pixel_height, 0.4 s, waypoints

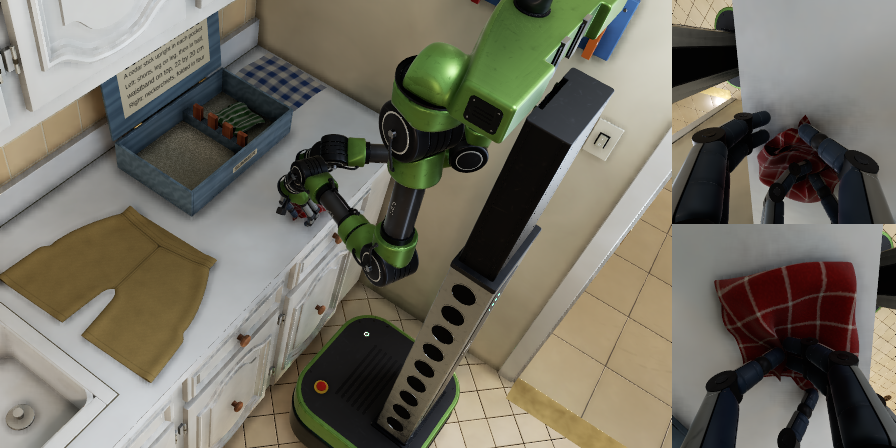R 144 1523 1353, 0 100 -5, 74 -3 -68, 0, tips 0 -8 143, 12 7 145, -12 8 145. L 139 1517 1268, 29 96 4, -82 22 52, 30, tips 0 25 145, 12 -23 147, -12 -23 147. Base. Camera 1539, 12 77 63, 99 -15 0

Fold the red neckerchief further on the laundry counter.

R303193021500500500501t500516491i500487494m500486493 L301216021500500500503t500504501i500500500m500500500
